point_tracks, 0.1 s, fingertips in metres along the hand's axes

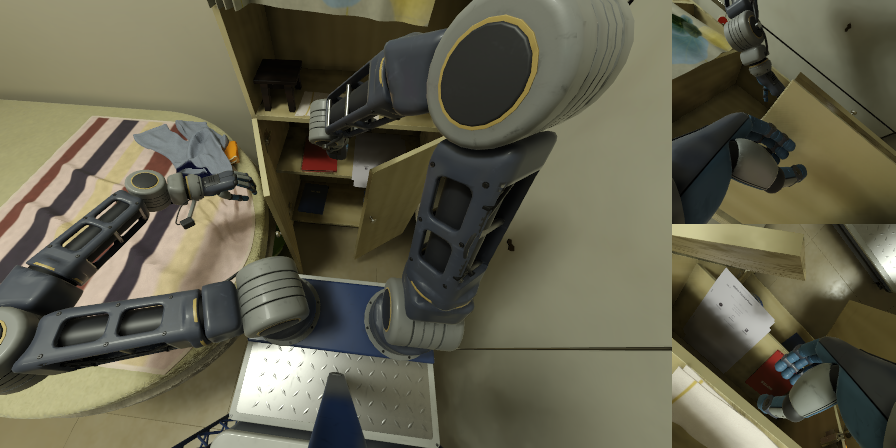R 26 -248 649, 19 -68 70, -5 71 70, 33, tips 13 16 104, 18 62 105, 4 62 105, -10 62 102. L -246 -84 632, 48 22 85, -77 57 29, 19, tips 13 -24 104, 18 -55 105, 3 -55 105, -10 -56 102. Camera 1187, 0 -49 -87
0: (336.0, 157.1, 0.565)
1: (344.6, 128.2, 0.631)
2: (343.1, 146.0, 0.668)
3 thumb: (0.013, 0.016, 0.104)
4 index: (0.018, 0.062, 0.105)
5 middle: (0.004, 0.062, 0.105)
6 ring: (-0.010, 0.062, 0.102)
10: (206.9, 176.5, 0.530)
11: (243.5, 197.4, 0.638)
12: (252.5, 189.0, 0.627)
13 thumb: (0.013, -0.024, 0.104)
14 index: (0.018, -0.055, 0.105)
15 middle: (0.003, -0.055, 0.105)
16 ring: (-0.010, -0.056, 0.102)

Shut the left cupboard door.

0: (350.3, 146.2, 0.525)
1: (358.5, 116.3, 0.590)
2: (356.1, 136.0, 0.628)
3 thumb: (0.012, 0.017, 0.105)
4 index: (0.018, 0.062, 0.106)
10: (206.9, 176.5, 0.530)
11: (243.5, 197.4, 0.638)
12: (252.5, 188.9, 0.627)
